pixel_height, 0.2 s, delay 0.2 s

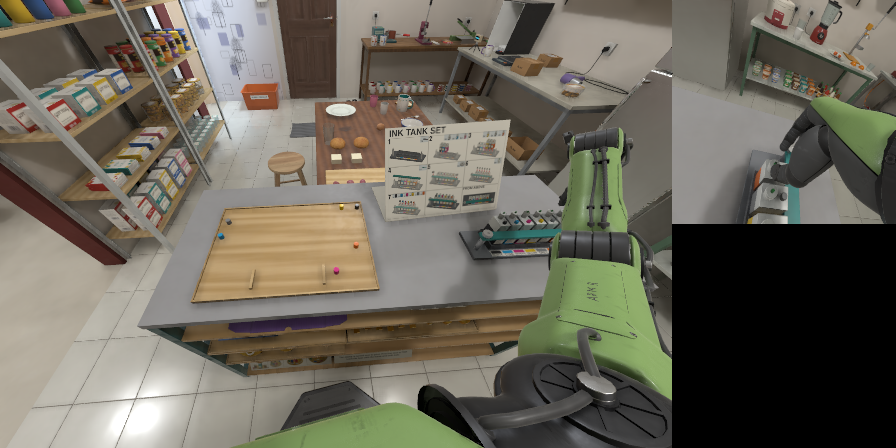R 663 433 462, 6 98 17, 98 -3 -19, 11, tips 15 28 124, 15 66 126, 6 43 74, -10 40 66. Base. Camera 584, 0 75 66, 100 0 0

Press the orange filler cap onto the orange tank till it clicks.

R549193172482471496507t500495500i500504499m500500500r500500500 B500500500
